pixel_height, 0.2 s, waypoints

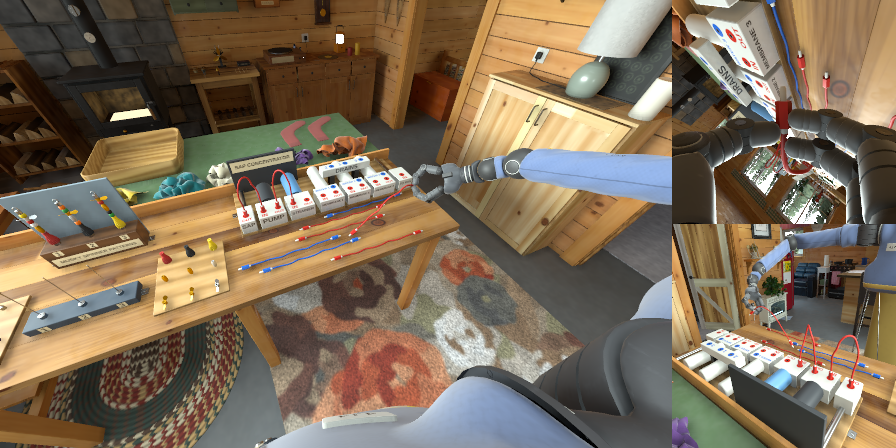R 306 600 794, -79 52 32, 3 56 -83, 5, tips 0 -15 159, 15 13 161, -15 12 159. Base. Head -16 46. Camera 764, 0 71 70, 100 0 0

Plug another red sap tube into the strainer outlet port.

R406175221515497551495t500511493i500489495m500492496 B500500500
